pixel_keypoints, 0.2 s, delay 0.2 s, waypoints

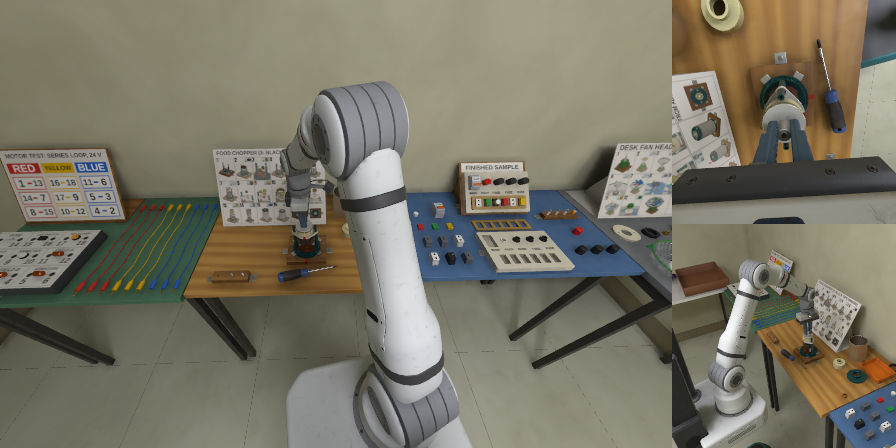R -106 -8 791, 0 70 71, 3 71 -70, 15. Base. Camera 710, 0 -71 -71

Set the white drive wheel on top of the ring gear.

R463454506467493499467500512 B500500500
